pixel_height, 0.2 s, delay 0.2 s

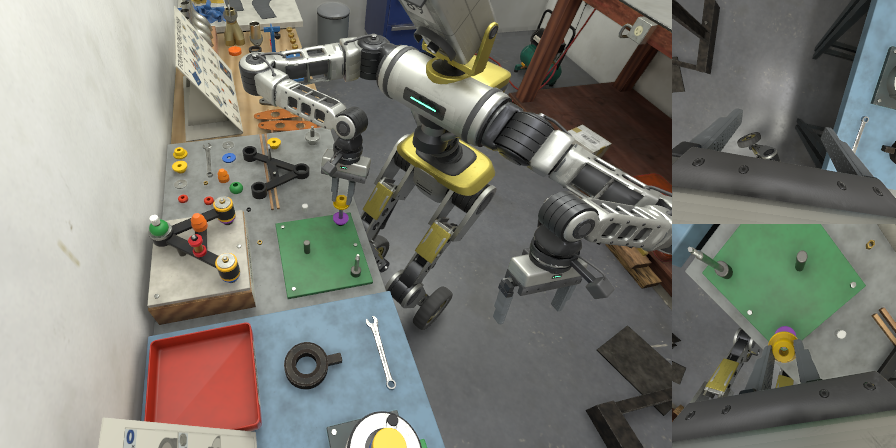R 39 724 676, -5 98 -17, -96 0 29, 28. L 374 628 318, 6 97 -25, -97 0 -23, 110. Base. Camera 836, 3 78 63, 100 -3 0

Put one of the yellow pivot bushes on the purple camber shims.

R341207072499500500472 B500500500
